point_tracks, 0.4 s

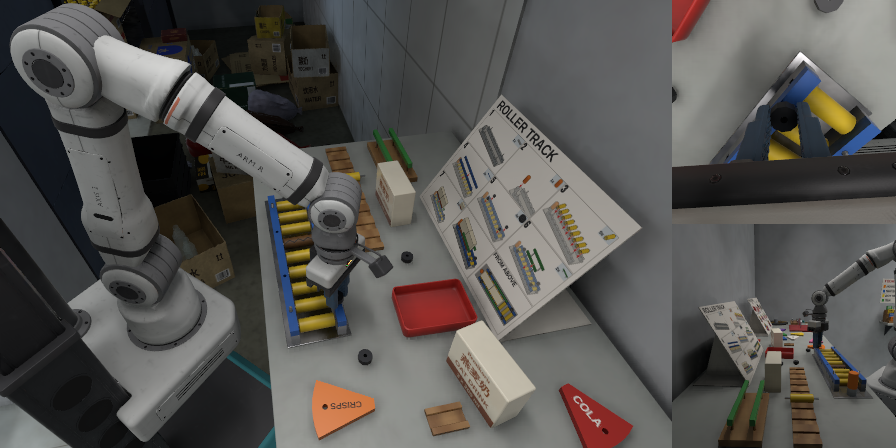R 2 131 753, 1 72 69, -55 58 -60, 23. Base. Camera 683, -1 -72 -69
0: (335.4, 250.2, 0.670)
1: (342.5, 286.7, 0.766)
2: (329.5, 302.9, 0.740)
base: (0.000, 0.000, 0.000)

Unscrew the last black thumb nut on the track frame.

0: (335.4, 249.8, 0.671)
1: (344.1, 284.6, 0.769)
2: (327.8, 304.4, 0.738)
base: (0.000, 0.000, 0.001)
